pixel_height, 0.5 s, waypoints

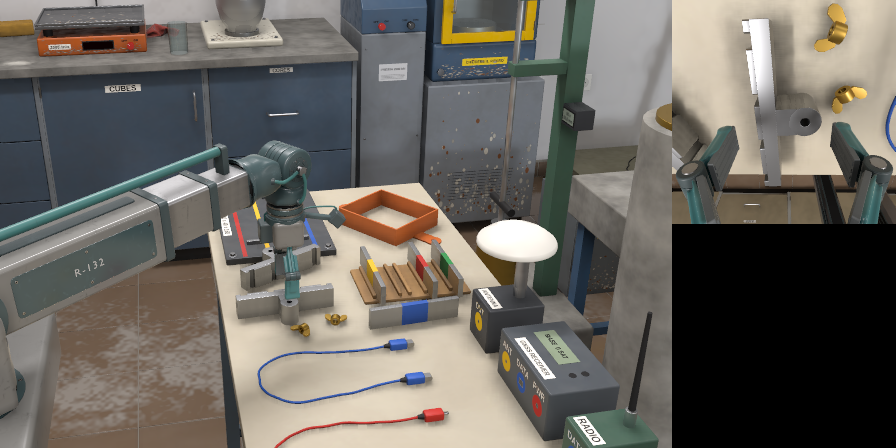R -87 736 1316, 0 100 0, 26 0 -97, 80. Base. Camera 804, 0 43 90, 100 0 0

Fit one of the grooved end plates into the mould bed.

R287304025500500500500 B500500500
